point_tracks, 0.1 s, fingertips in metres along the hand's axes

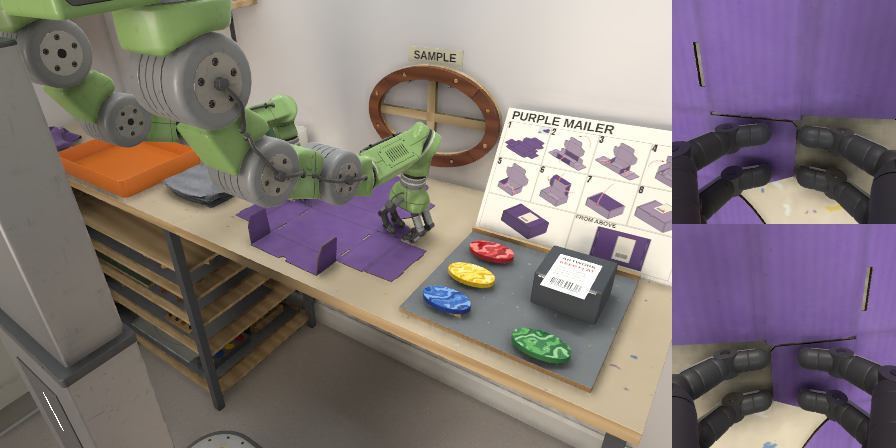R 166 25 1260, -6 79 61, -76 -43 49, 20, tips 19 -18 130, 18 18 130, -18 18 130, -18 -18 131. L -95 -74 1461, 20 89 41, -74 -14 66, 19, tips 18 17 130, 18 -18 131, -18 -18 131, -18 18 130. Base. Camera 682, -7 -85 -51
0: (409.5, 192.9, 1.187)
1: (408.9, 236.6, 1.250)
2: (395.6, 229.4, 1.270)
3 thumb: (0.019, -0.018, 0.130)
4 index: (0.018, 0.018, 0.130)
5 middle: (-0.018, 0.018, 0.130)
6 ring: (-0.018, -0.018, 0.131)
10: (291.8, 157.7, 1.412)
11: (297.0, 196.4, 1.474)
12: (306.5, 197.8, 1.448)
13 thumb: (0.018, 0.017, 0.130)
14 index: (0.018, -0.018, 0.131)
15 middle: (-0.018, -0.018, 0.131)
16 ring: (-0.018, 0.018, 0.130)
base: (0.000, 0.000, 0.000)

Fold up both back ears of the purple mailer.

0: (407.3, 192.6, 1.191)
1: (406.8, 236.2, 1.254)
2: (393.3, 228.9, 1.274)
3 thumb: (0.019, -0.018, 0.131)
6 ring: (-0.018, -0.018, 0.130)
10: (293.5, 159.0, 1.408)
11: (298.6, 197.7, 1.471)
12: (308.2, 199.2, 1.444)
13 thumb: (0.019, 0.019, 0.130)
16 ring: (-0.018, 0.019, 0.131)
